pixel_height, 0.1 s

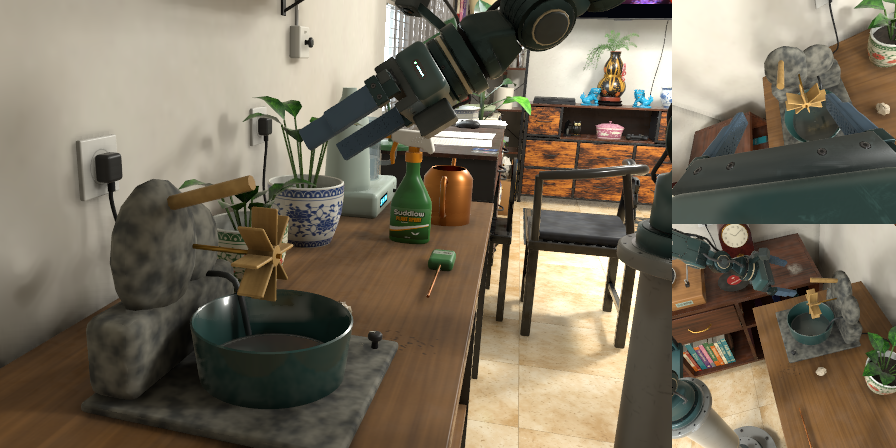R 1 83 638, -82 56 12, 29 22 93, 110. Camera 363, 1 25 97, 100 -2 0

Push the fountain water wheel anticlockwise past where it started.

done
